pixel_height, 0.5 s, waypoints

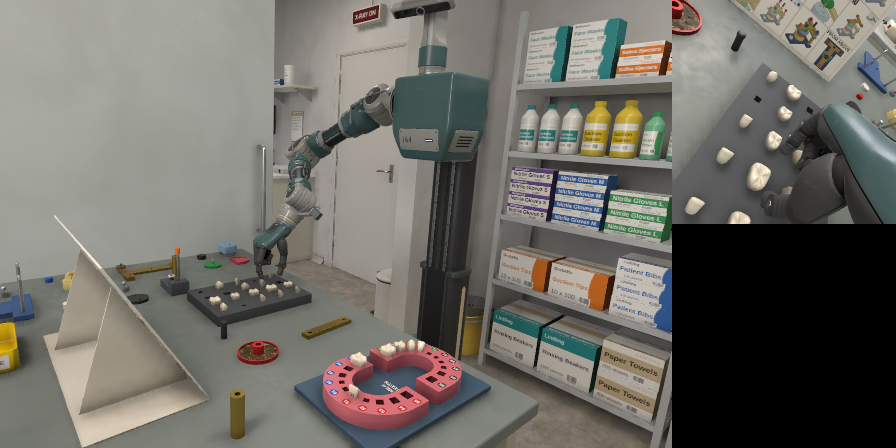R -162 381 1113, 0 100 -2, -77 -1 -63, 27, tips 15 18 125, 15 76 126, 7 44 74, -10 40 66, -22 39 59. Base. Camera 459, 1 21 98, 100 -4 0

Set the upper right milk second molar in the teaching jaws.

R271285041502500501499t500500500i500500500m500500500l500500500 B500500500
